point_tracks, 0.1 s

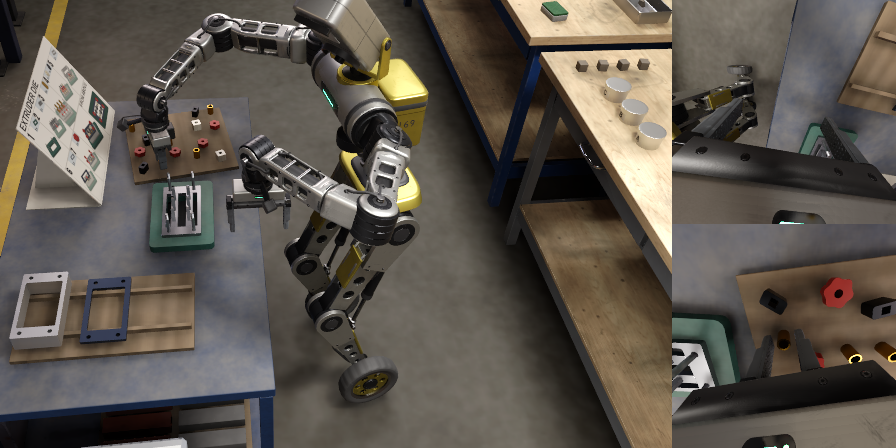R -487 -176 1956, -6 70 71, -41 -66 63, 30. L -175 0 1599, -6 71 71, -99 6 -14, 110. Base. Camera 1320, 6 -71 -71
0: (155.0, 125.2, 1.871)
1: (162.7, 165.3, 1.941)
2: (158.0, 154.4, 1.972)
10: (257.3, 183.9, 1.514)
11: (229.5, 224.7, 1.590)
12: (286.7, 221.6, 1.608)
base: (0.000, 0.000, 0.000)

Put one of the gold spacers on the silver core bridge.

0: (155.2, 126.1, 1.874)
1: (162.8, 166.1, 1.943)
2: (158.2, 155.2, 1.974)
10: (257.3, 183.9, 1.514)
11: (229.5, 224.8, 1.590)
12: (286.7, 221.6, 1.608)
